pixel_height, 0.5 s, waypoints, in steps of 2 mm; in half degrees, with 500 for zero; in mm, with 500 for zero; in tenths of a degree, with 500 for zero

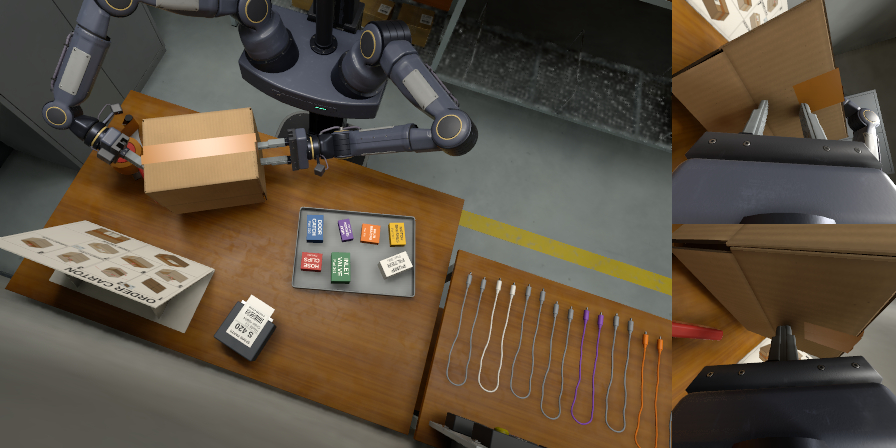R -443 956 477, 78 50 -38, 49 -86 -13, 0. L -142 954 530, -99 0 -16, -6 -93 36, 45. Base. Camera 1937, 6 94 33, 100 -6 0

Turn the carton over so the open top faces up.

R147165498500499499500 L261151499581500513499 B500500500
